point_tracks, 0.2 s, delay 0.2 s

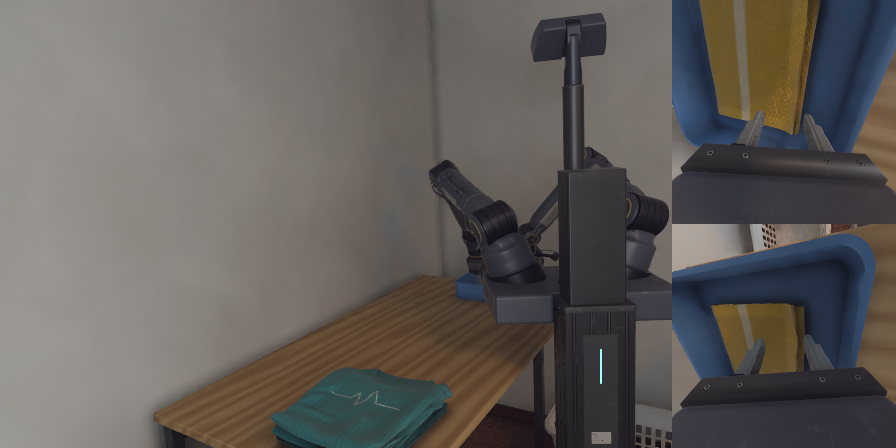R 753 236 1977, 26 88 39, -55 47 -69, 56. L 588 232 2102, 27 88 38, -55 47 -69, 56. Base. Camera 1404, -8 -99 -15
0: (531.4, 258.5, 1.930)
1: (538.2, 280.4, 2.003)
2: (532.3, 291.4, 1.951)
10: (477.2, 255.1, 2.056)
11: (478.7, 286.2, 2.076)
12: (485.5, 275.8, 2.128)
base: (0.000, 0.000, 0.000)

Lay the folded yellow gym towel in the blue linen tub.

0: (531.8, 256.4, 1.929)
1: (537.7, 280.7, 1.994)
2: (531.6, 290.1, 1.940)
10: (477.2, 253.3, 2.055)
11: (477.5, 285.0, 2.066)
12: (484.6, 276.3, 2.120)
